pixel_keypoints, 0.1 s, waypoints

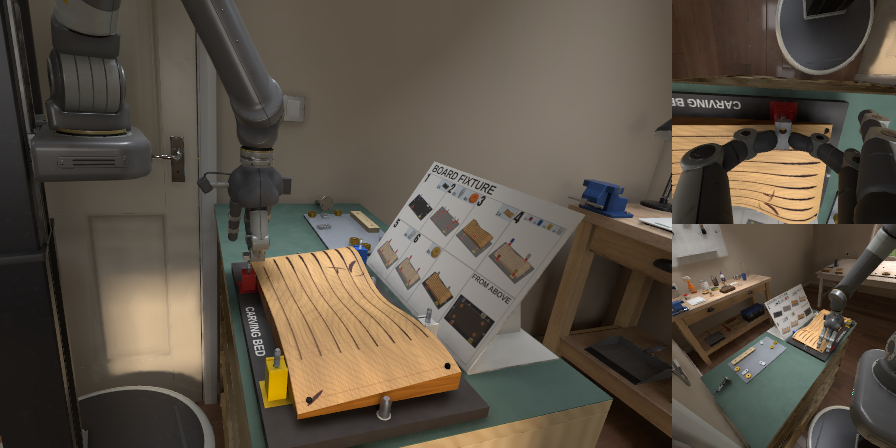R -160 57 783, -10 94 33, -32 -34 88, 12, tips 0 -20 158, 30 104 173, 0 15 160, -30 100 174. Base. Camera 407, 9 -94 -32

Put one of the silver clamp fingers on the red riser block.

R419459504419551511416544497t500503498i500500500m500496498r500500500 B500500500
